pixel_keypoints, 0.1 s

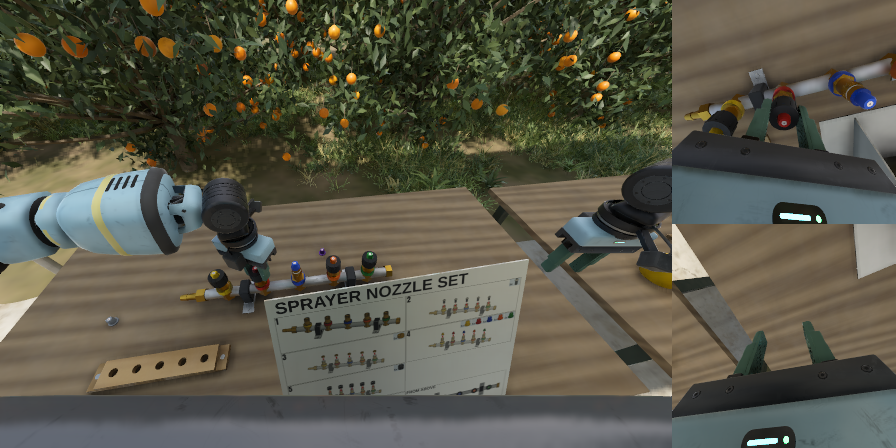R 479 87 472, 0 69 72, -100 0 1, 51. L -184 113 525, 0 69 72, 94 24 -23, 34. Base. Camera 567, 0 -69 -72

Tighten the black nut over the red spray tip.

R775502500 L406522498427579491416562506 B500500500
